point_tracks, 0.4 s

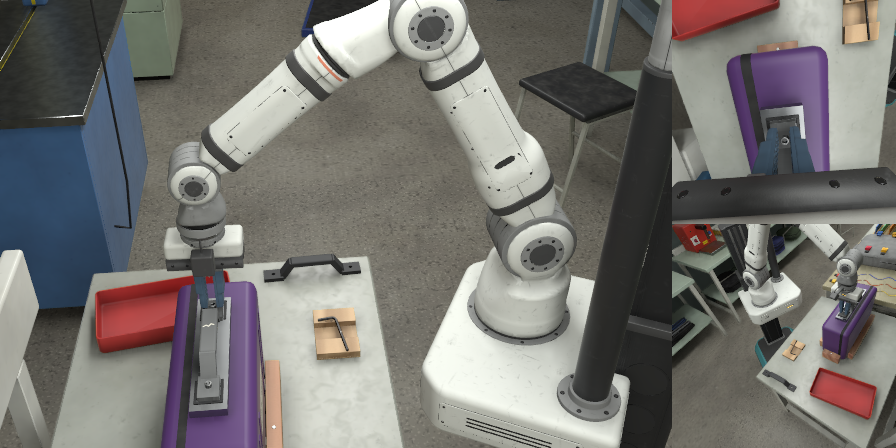R -189 113 1246, 2 81 58, 100 -5 3, 13. Base. Camera 1793, -2 -81 -59
0: (202.0, 233.6, 1.176)
1: (200.2, 297.4, 1.245)
2: (221.7, 296.3, 1.246)
base: (0.000, 0.000, 0.000)

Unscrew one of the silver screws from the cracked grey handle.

0: (205.3, 234.1, 1.174)
1: (207.9, 292.2, 1.254)
2: (220.8, 302.2, 1.235)
